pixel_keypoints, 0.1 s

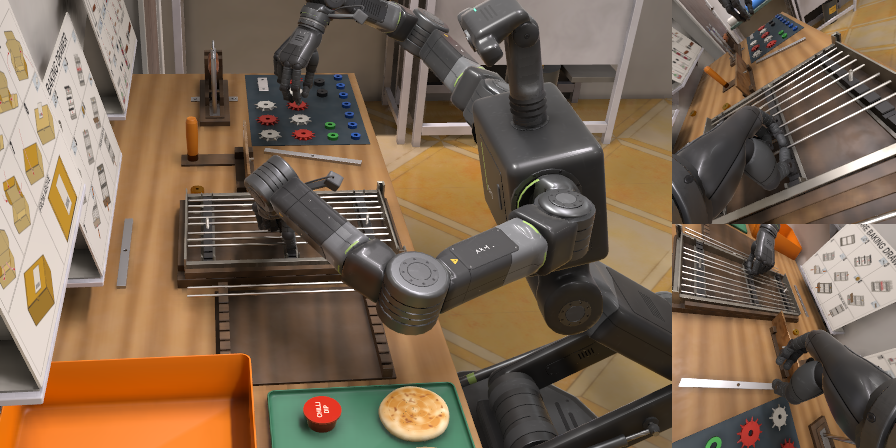R -76 -274 1957, -5 84 54, -54 43 -72, 22, tips 15 28 124, 24 65 125, 6 65 125, -10 40 66, -21 40 59. L -83 37 1687, 11 83 55, 15 54 -83, 0, tips 18 -36 106, 19 -53 108, 7 -45 63, -11 -43 56, -22 -42 51. Base. Camera 1803, 5 -84 -54

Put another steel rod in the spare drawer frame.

R465227500470301501457312499t500500500m500500500r500500499l500500499 L445446500455534499453523501t500504501i499494500m500501504r500501501l501502502 B500500500
